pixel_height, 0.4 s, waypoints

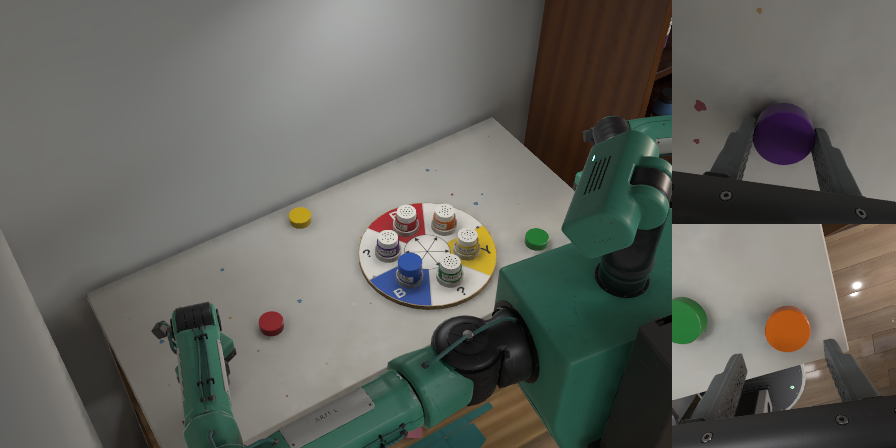R 493 1387 1314, -1 100 0, 93 1 37, 69. L -298 1444 931, 0 100 0, 61 0 79, 50. Base. Camera 1465, -3 73 68, 100 4 0

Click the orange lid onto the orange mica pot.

R594212078 L221357092500500500489 B500500500
